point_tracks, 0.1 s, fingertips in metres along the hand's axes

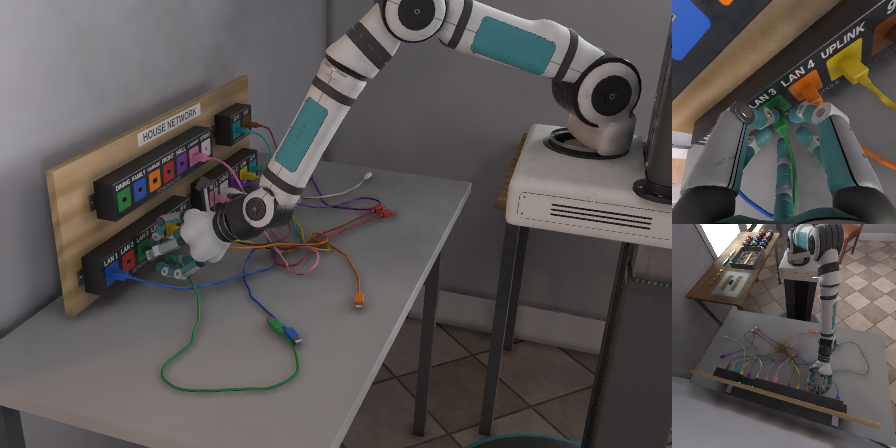R -324 55 1416, -83 32 46, 46 86 21, 30, tips 0 -23 146, 22 -8 147, 14 19 147, -14 19 147, -22 -7 147. Base. Camera 707, 3 -91 -41
0: (209.6, 231.8, 1.361)
1: (154.3, 240.7, 1.411)
2: (168.0, 263.8, 1.422)
3 thumb: (0.000, -0.023, 0.146)
4 index: (0.022, -0.008, 0.147)
5 middle: (0.014, 0.019, 0.147)
6 ring: (-0.014, 0.019, 0.147)
7 little: (-0.022, -0.007, 0.147)
base: (0.000, 0.000, 0.000)

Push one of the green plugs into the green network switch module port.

0: (212.6, 236.5, 1.363)
1: (155.8, 241.1, 1.410)
2: (167.9, 264.6, 1.422)
3 thumb: (0.000, -0.023, 0.147)
6 ring: (-0.014, 0.018, 0.147)
